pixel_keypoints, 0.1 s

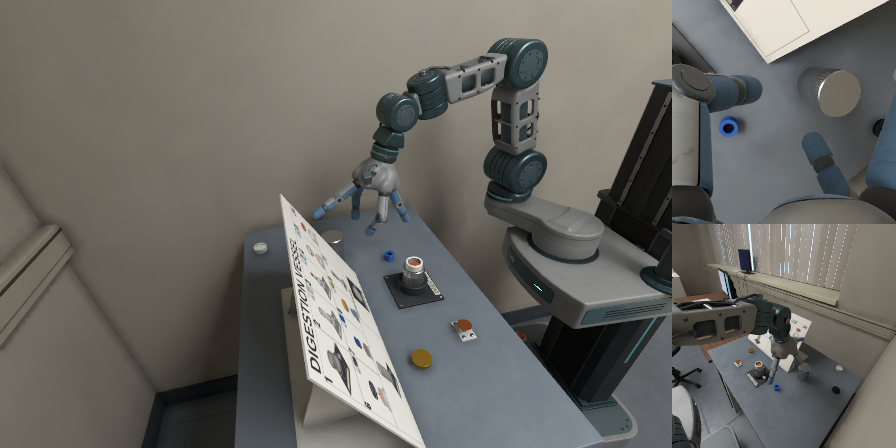R 65 -6 791, -24 87 43, -37 -49 79, 56, tips 0 -37 157, 124 0 138, 0 37 158, -124 0 138. Base. Camera 572, -7 -84 -54

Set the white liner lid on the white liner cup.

R520425534510502540502481532t500500500i500500500m500500500r500500499
